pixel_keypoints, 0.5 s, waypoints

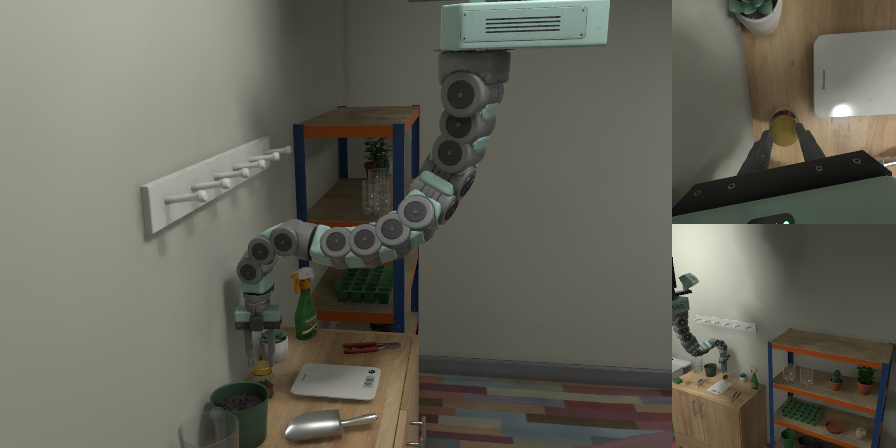R -191 348 1616, 3 97 25, 100 -2 -3, 41. Base. Camera 839, -3 -97 -25

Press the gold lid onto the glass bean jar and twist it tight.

R425645501422703516433717487 B500500500
